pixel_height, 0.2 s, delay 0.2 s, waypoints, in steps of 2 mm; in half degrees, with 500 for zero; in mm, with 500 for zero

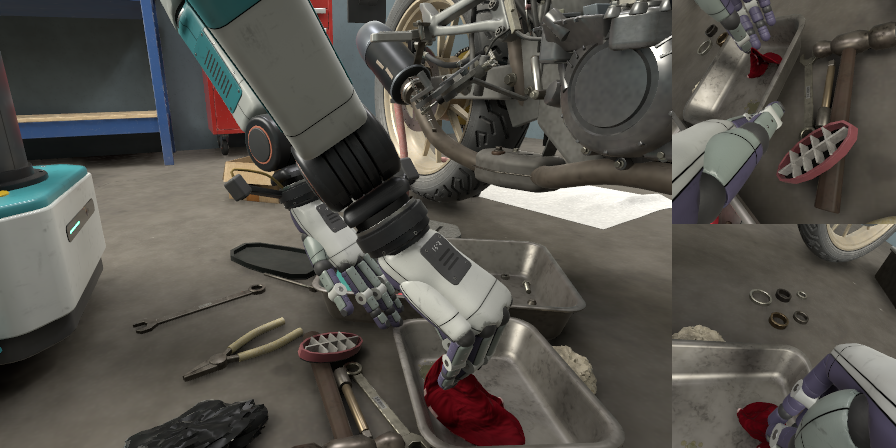R 115 245 345, 7 97 21, 80 7 -60, 0, tips 17 50 121, 21 59 122, 4 46 123, -13 48 120, -28 50 106. L -27 266 497, -19 97 12, -83 -22 51, 27, tips 55 -104 74, 27 -141 91, 5 -150 97, -18 -141 93, -40 -120 81. Camera 320, -1 30 95, 100 2 0

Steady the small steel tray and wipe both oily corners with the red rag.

R424300053500491503500t500512494i500494498m501495497r500500500l500500501 L319302027501500502499t500500500i500500500m500503503r500500500l500500500
